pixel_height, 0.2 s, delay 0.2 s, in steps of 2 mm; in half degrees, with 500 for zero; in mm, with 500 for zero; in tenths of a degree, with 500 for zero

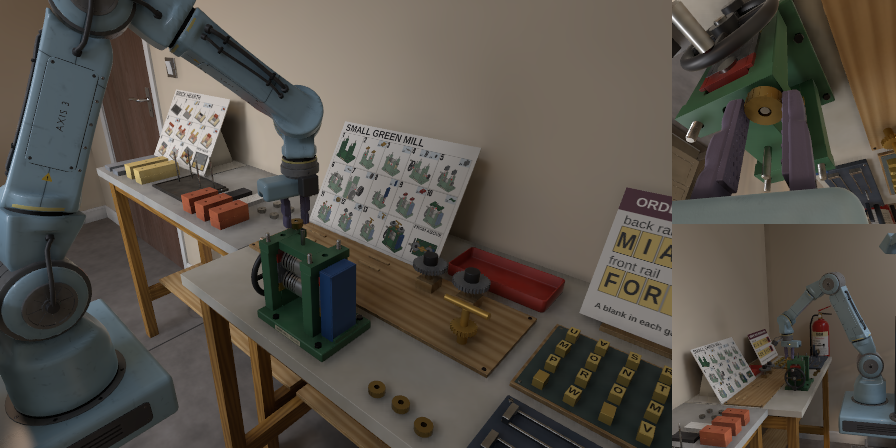R -68 336 748, -1 100 1, 87 0 50, 25. Base. Camera 1369, 0 42 91, 100 1 0

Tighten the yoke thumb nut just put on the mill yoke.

R301219516498604501490 B500500500
